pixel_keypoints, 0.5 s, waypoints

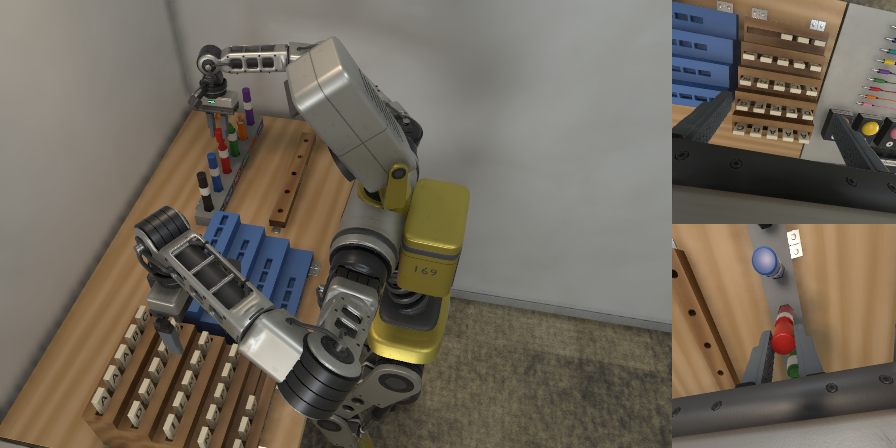R -317 -248 1545, -3 76 65, -98 -15 13, 23. L -238 152 936, 0 67 74, -26 72 -65, 110. Base. Camera 1159, 0 -67 -74

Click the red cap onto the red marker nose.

R381322521389380521382380519 L341571500 B500500500
